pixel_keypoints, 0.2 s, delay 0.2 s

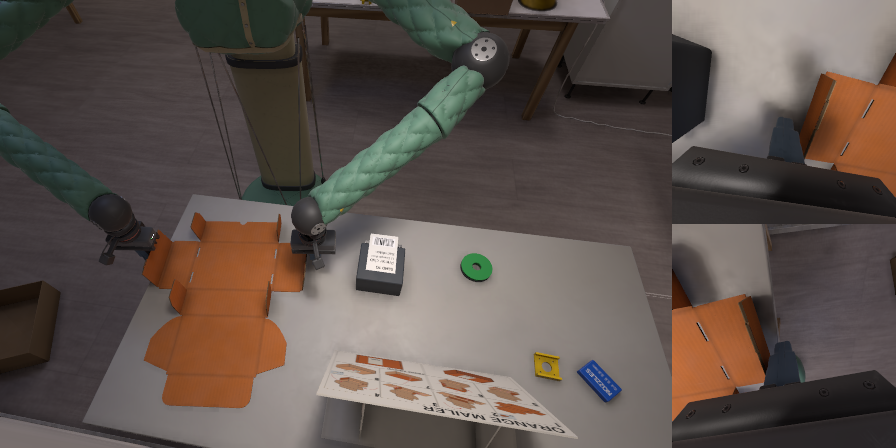R -525 92 1067, 2 57 82, -100 -2 4, 0. L -54 100 1046, 2 57 82, -100 -1 4, 0. Base. Camera 959, -3 -57 -82

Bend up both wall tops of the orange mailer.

R299519517324552515314552515 L472524518 B500500500
